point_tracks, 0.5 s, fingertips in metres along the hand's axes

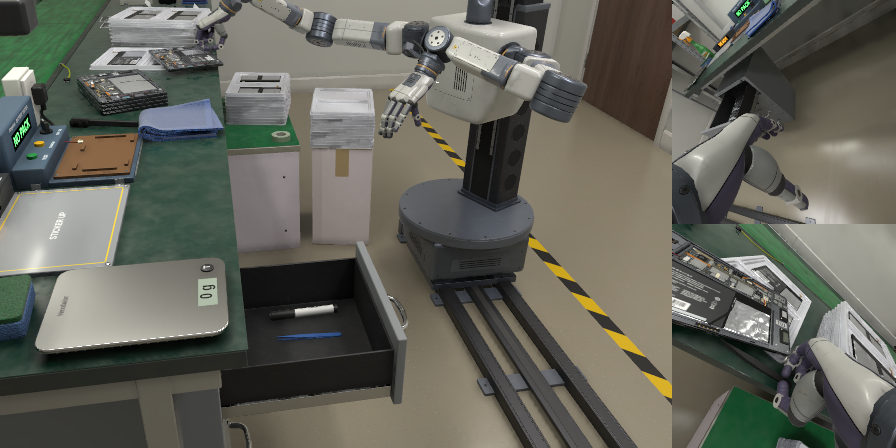R -400 -548 1989, -6 88 48, -99 1 -14, 0, tips 18 35 106, 19 55 108, 6 43 67, -10 41 60, -21 40 54. L 165 -247 1587, -1 87 49, 81 -28 52, 96, tips 15 12 123, 21 -106 124, 4 -106 125, -13 -107 122, -28 -104 102. Base. Camera 1236, 1 -87 -48
0: (207.9, 11.7, 1.931)
1: (212.5, 51.0, 1.990)
2: (206.1, 50.8, 1.988)
3 thumb: (0.018, 0.035, 0.106)
4 index: (0.019, 0.055, 0.108)
5 middle: (0.006, 0.043, 0.067)
6 ring: (-0.010, 0.041, 0.060)
7 little: (-0.021, 0.040, 0.054)
10: (403.1, 79.1, 1.528)
11: (416.7, 121.3, 1.617)
12: (382.4, 130.2, 1.556)
13 thumb: (0.015, 0.012, 0.123)
14 index: (0.021, -0.106, 0.124)
15 middle: (0.004, -0.106, 0.125)
16 ring: (-0.013, -0.107, 0.122)
17 little: (-0.028, -0.104, 0.102)
base: (0.000, 0.000, 0.000)

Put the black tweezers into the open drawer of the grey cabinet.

0: (210.7, 8.3, 1.928)
1: (215.3, 47.7, 1.987)
2: (208.9, 47.5, 1.984)
3 thumb: (0.018, 0.036, 0.106)
4 index: (0.019, 0.051, 0.107)
5 middle: (0.006, 0.044, 0.066)
10: (402.9, 79.1, 1.528)
11: (416.7, 121.3, 1.617)
12: (382.3, 130.3, 1.556)
